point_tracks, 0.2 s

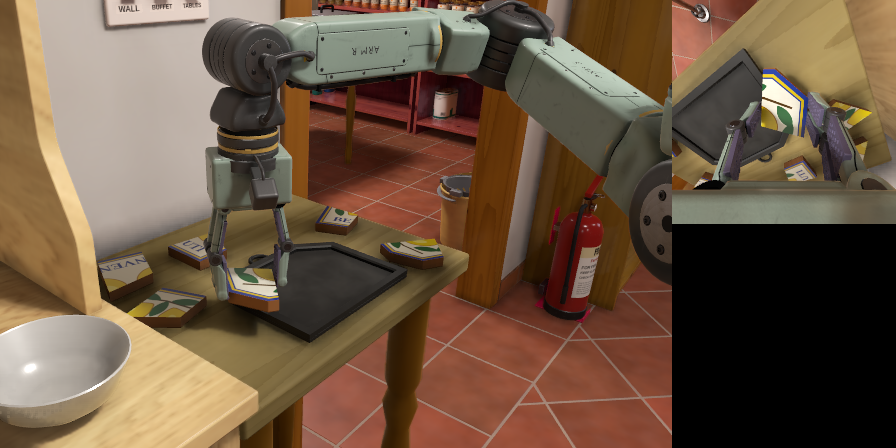R -99 58 714, -4 91 40, -95 10 -31, 57. Base. Camera 409, 4 -91 -41
0: (247.6, 174.6, 0.665)
1: (281.7, 269.2, 0.726)
2: (215.9, 277.2, 0.702)
base: (0.000, 0.000, 0.000)

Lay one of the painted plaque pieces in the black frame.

0: (263.2, 167.9, 0.687)
1: (291.8, 266.2, 0.734)
2: (235.9, 261.5, 0.739)
